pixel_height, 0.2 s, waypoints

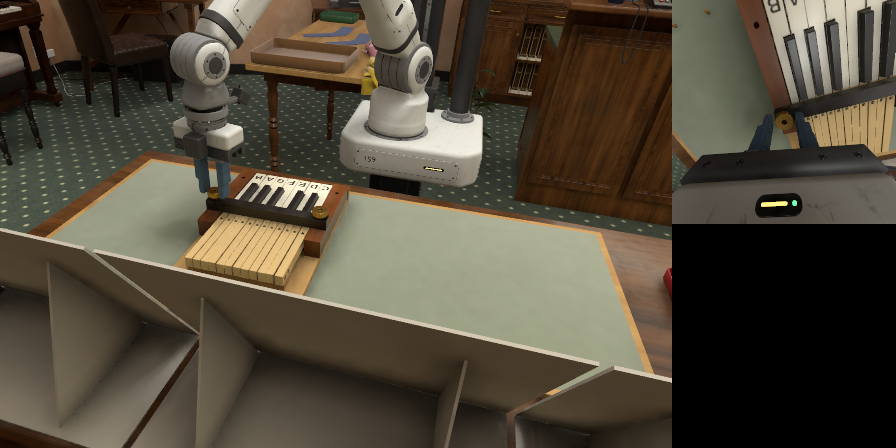R -198 427 748, 0 100 0, 90 0 -43, 32. Base. Camera 529, 2 55 83, 100 -4 0

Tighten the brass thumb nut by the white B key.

R213187101500441500500
